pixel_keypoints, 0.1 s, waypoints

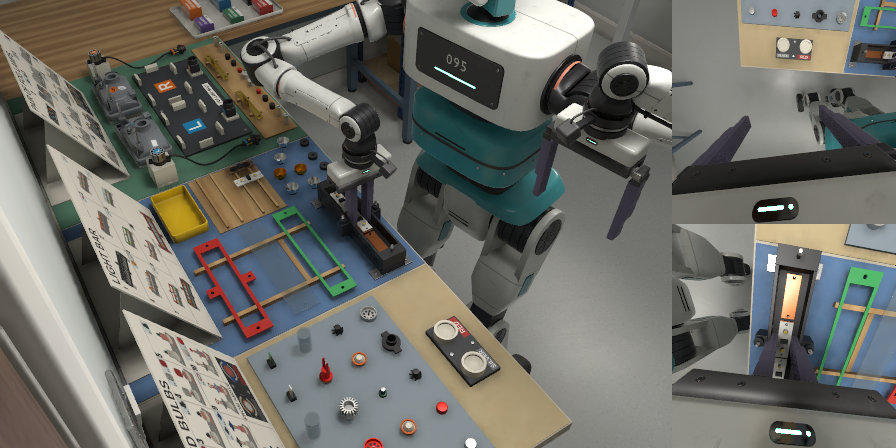R 51 -16 1463, 2 69 72, -86 38 -34, 23. L 390 -26 1081, 2 70 72, -68 -52 52, 128. Base. Camera 1908, -2 -70 -72

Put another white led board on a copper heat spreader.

R522429503528485501516494503 L756390501 B500500500
